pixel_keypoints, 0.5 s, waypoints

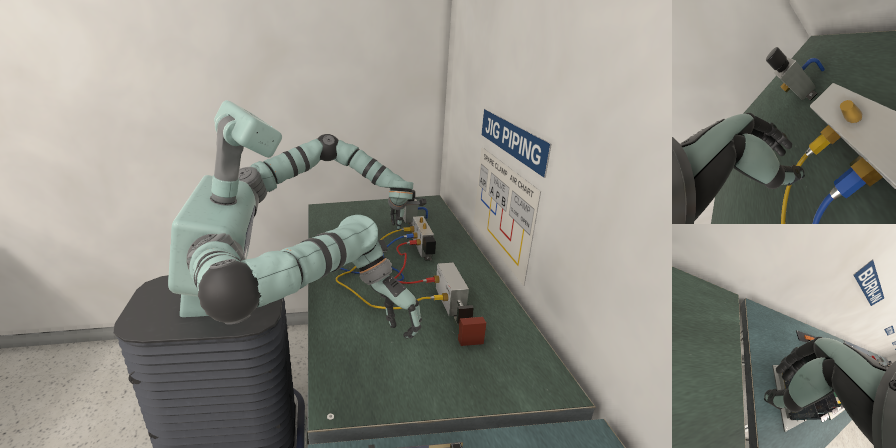R 131 206 849, 5 90 44, 75 26 -61, 25, tips 13 20 105, 17 58 105, 3 58 105. L 227 2 1565, 5 90 44, 10 43 -89, 27, tips 13 -19 105, 18 -59 105, 3 -59 105. Base. Camera 781, -5 -90 -44

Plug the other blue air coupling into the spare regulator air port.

R565577500556646498572657502t500500500i500500500m500500501 L539455474543504480536499470t499499500i500500500m500501500 B500500500
